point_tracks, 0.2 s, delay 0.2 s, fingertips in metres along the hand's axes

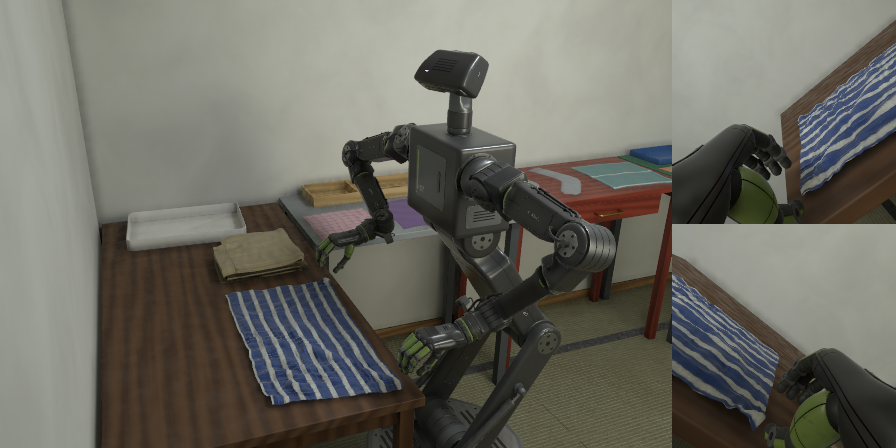R -20 131 1948, -47 87 14, -80 -35 -48, 36, tips 15 21 125, 21 72 125, 4 72 125, -13 73 122, -28 75 110. L 174 329 1445, -48 86 20, 85 38 37, 37, tips 15 -21 124, 21 -73 125, 4 -72 125, -13 -73 122, -27 -75 109. Base. Camera 899, -1 -93 -37
0: (346.8, 231.6, 1.930)
1: (335.7, 268.2, 1.961)
2: (321.1, 262.3, 1.934)
3 thumb: (0.015, 0.021, 0.125)
4 index: (0.021, 0.072, 0.125)
5 middle: (0.004, 0.072, 0.125)
6 ring: (-0.013, 0.073, 0.122)
7 little: (-0.028, 0.075, 0.110)
10: (437.4, 323.1, 1.421)
11: (420.5, 369.8, 1.456)
12: (400.8, 362.5, 1.435)
13 thumb: (0.015, -0.021, 0.124)
14 index: (0.021, -0.073, 0.125)
15 middle: (0.004, -0.072, 0.125)
16 ring: (-0.013, -0.073, 0.122)
17 little: (-0.027, -0.075, 0.109)
base: (0.000, 0.000, 0.000)

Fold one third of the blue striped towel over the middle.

0: (339.0, 220.5, 1.915)
1: (332.2, 258.2, 1.949)
2: (317.2, 254.5, 1.919)
4 index: (0.021, 0.071, 0.125)
10: (425.9, 308.9, 1.411)
11: (414.3, 355.8, 1.453)
12: (392.4, 349.1, 1.438)
15 middle: (0.004, -0.073, 0.125)
